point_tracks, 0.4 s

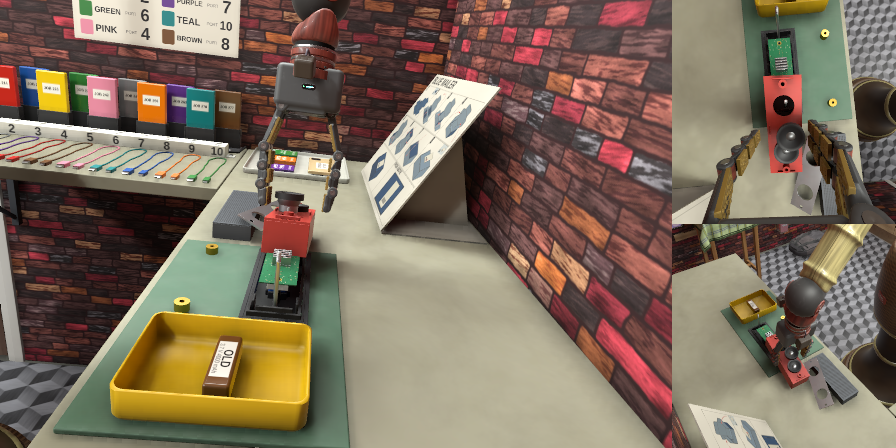R -57 -41 664, -13 98 12, -99 -13 -2, 76. Camera 286, 12 -93 -35
0: (306.0, 110.7, 0.649)
1: (328.7, 199.2, 0.665)
2: (262.6, 190.4, 0.663)

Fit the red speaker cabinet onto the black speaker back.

0: (302.1, 132.2, 0.652)
1: (315.1, 218.2, 0.668)
2: (270.4, 212.7, 0.667)
